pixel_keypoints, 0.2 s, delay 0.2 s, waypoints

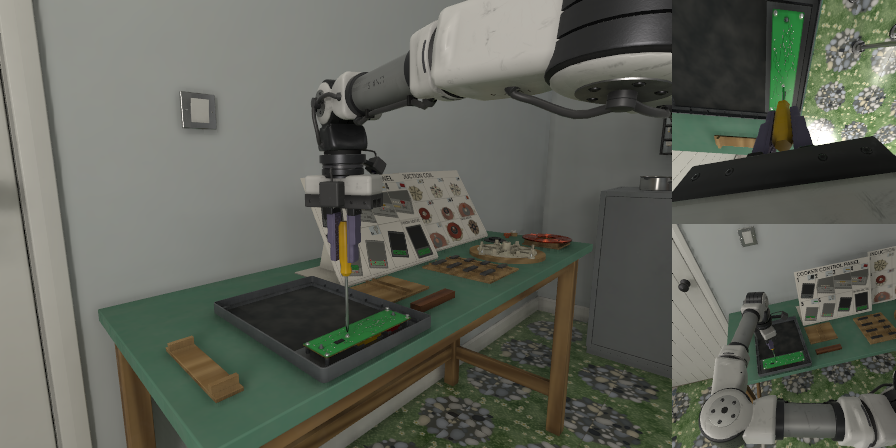R 13 46 580, 2 99 16, 87 6 -49, 19. Base. Camera 299, -2 -99 -16

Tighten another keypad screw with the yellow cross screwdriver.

R509428500503544473518541529 B500500500
